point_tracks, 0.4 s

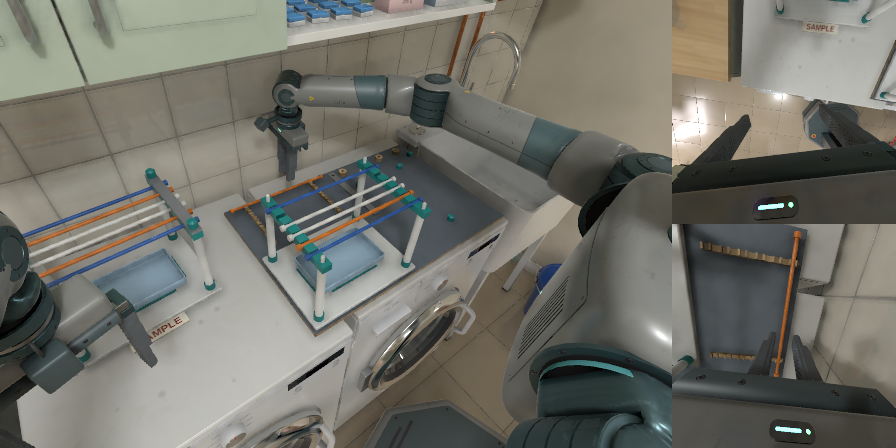R -143 -150 1061, -12 66 74, -59 -65 48, 31. L -286 210 433, -7 71 70, 57 -55 61, 128. Base. Camera 736, 7 -71 -70
0: (286.6, 136.9, 0.971)
1: (290.4, 176.5, 1.048)
2: (281.1, 166.3, 1.073)
10: (43.8, 353.2, 0.349)
11: (148.8, 352.5, 0.478)
12: (25.2, 458.8, 0.388)
base: (0.000, 0.000, 0.000)

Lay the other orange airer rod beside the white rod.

0: (281.0, 152.7, 0.995)
1: (283.7, 188.9, 1.075)
2: (277.3, 181.4, 1.093)
10: (44.2, 353.0, 0.349)
11: (148.9, 352.4, 0.478)
12: (25.3, 458.6, 0.388)
